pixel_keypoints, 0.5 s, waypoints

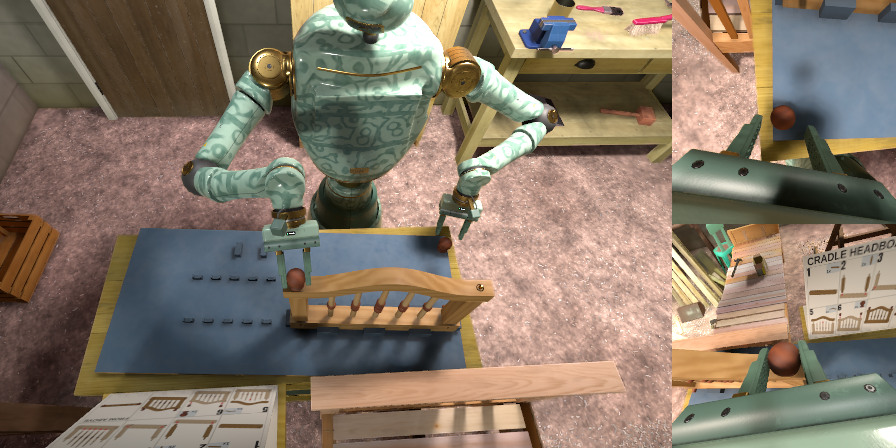R -83 118 767, 8 98 20, -99 10 -10, 38. L 349 27 1121, -13 78 61, -97 -22 8, 59. Base. Camera 1064, 4 -50 -86

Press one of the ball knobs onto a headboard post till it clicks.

R454499499471580499449584500 L620485528595525527620534527 B500500500
